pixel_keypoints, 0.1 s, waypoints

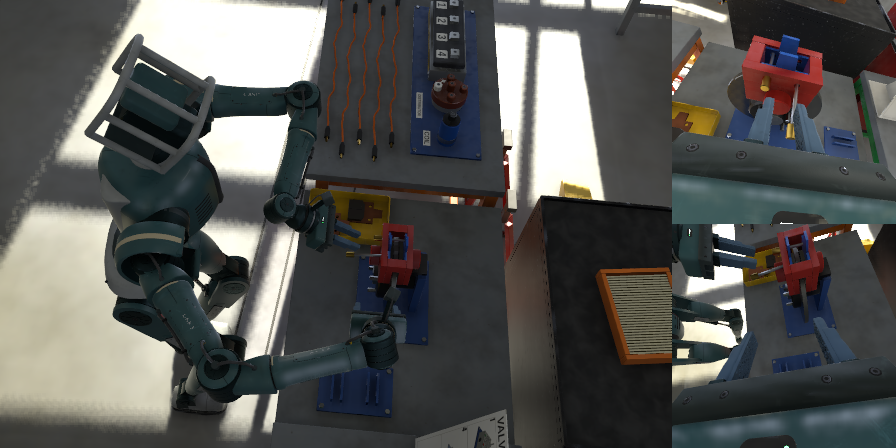R 87 185 1516, 2 -23 97, 100 9 0, 70. L 44 39 1702, 83 36 43, -7 83 -55, 25. Base. Camera 1742, 5 -54 -84

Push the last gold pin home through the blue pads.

R541659501518623500560629501 L468507500510545500511521500 B500500500
